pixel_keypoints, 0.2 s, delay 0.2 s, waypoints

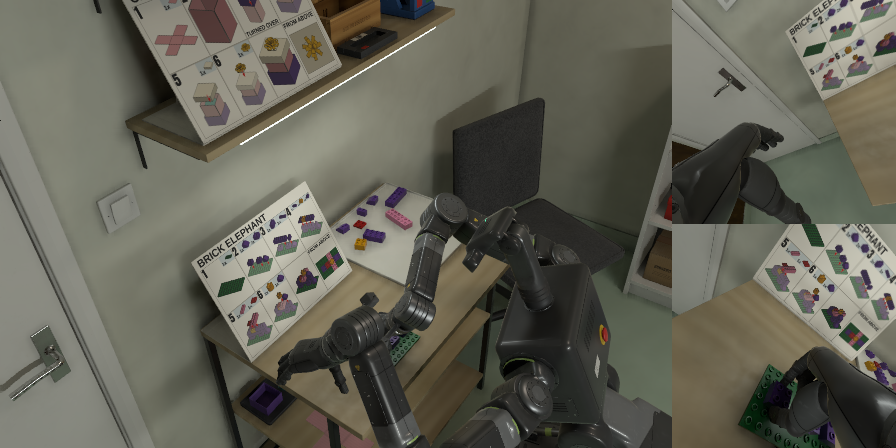R 97 319 1542, 7 79 61, -78 -34 53, 16, tips 15 24 124, 16 64 125, 6 45 63, -10 43 55, -22 42 51. L -39 307 1230, 7 79 60, 91 20 -36, 96, tips 15 12 123, 21 -106 124, 4 -106 125, -13 -107 122, -28 -104 102. Base. Camera 2001, -7 -79 -61

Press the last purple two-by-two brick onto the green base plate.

R537640500542693502534688498t500499500i500501500m500500500r500500500l501499501 L474668500506743500454717500 B500500500
